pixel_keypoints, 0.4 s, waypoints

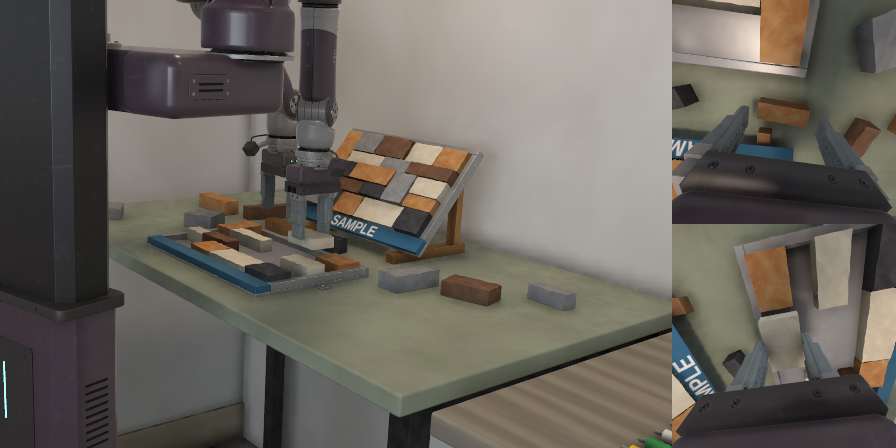R -47 12 1547, -5 98 21, -78 9 -62, 48. L -121 -36 1787, -5 98 21, -57 -20 80, 94. Base. Camera 413, 5 -98 -22

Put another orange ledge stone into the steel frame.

R477413499486506497462511502 L446392499430468499457482499 B500500500
